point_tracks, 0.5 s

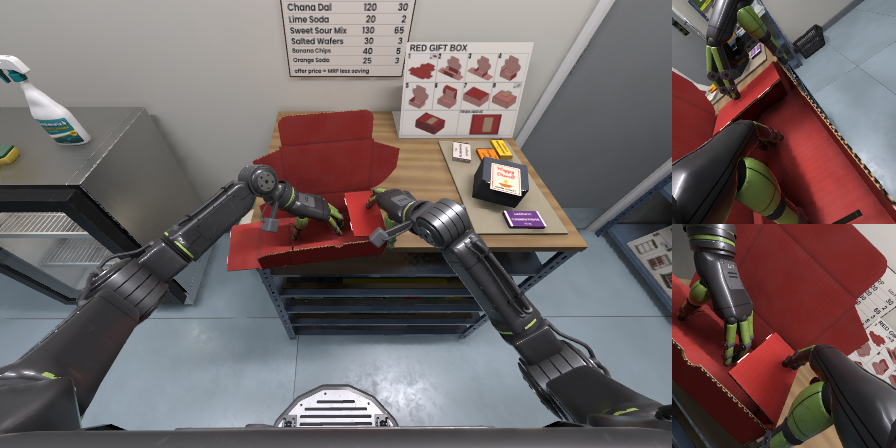R 108 -3 650, -8 43 90, -35 -86 38, 96, tips 15 -12 123, 23 100 126, 6 107 125, -10 40 66, -22 39 60. L -49 26 711, 4 61 80, -99 14 -6, 96, tips 15 13 123, 21 -105 124, 4 -106 125, -13 -107 121, -28 -104 102. Base. Head 0 52. Camera 1437, 0 -62 -78
0: (393.1, 196.0, 0.542)
1: (389.9, 243.0, 0.628)
2: (370.2, 201.9, 0.672)
3: (0.015, -0.012, 0.123)
4: (0.023, 0.100, 0.126)
5: (0.006, 0.107, 0.125)
6: (-0.010, 0.040, 0.066)
7: (-0.022, 0.039, 0.060)
10: (311.8, 202.7, 0.615)
11: (294.6, 236.0, 0.707)
12: (338.2, 229.9, 0.714)
13: (0.015, 0.013, 0.123)
14: (0.021, -0.105, 0.124)
15: (0.004, -0.106, 0.125)
16: (-0.013, -0.107, 0.121)
17: (-0.028, -0.104, 0.102)
base: (0.000, 0.000, 0.000)
head: (-0.006, 0.901)

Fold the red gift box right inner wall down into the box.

0: (400.0, 189.1, 0.548)
1: (402.5, 237.2, 0.630)
2: (368.6, 204.5, 0.670)
4: (0.024, 0.097, 0.127)
5: (0.006, 0.106, 0.125)
7: (-0.021, 0.039, 0.059)
10: (312.5, 207.1, 0.627)
11: (294.5, 239.7, 0.717)
12: (337.4, 234.2, 0.726)
13: (0.015, 0.008, 0.125)
14: (0.021, -0.106, 0.124)
15: (0.002, -0.110, 0.126)
16: (-0.013, -0.106, 0.121)
